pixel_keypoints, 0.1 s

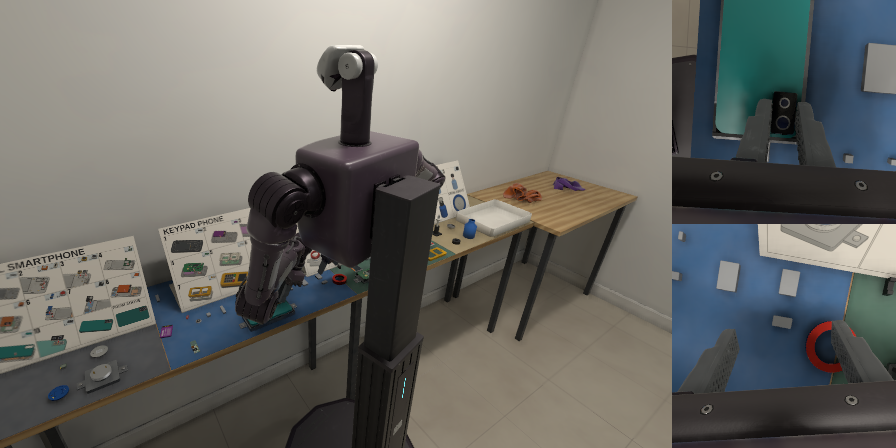R -29 163 1408, -33 69 65, 66 -33 68, 75. L -196 258 1299, -38 90 19, -56 -39 73, 19. Base. Camera 1667, 2 -89 -45

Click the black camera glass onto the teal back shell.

R502532500483569500500554500 L456563501443604498447610504
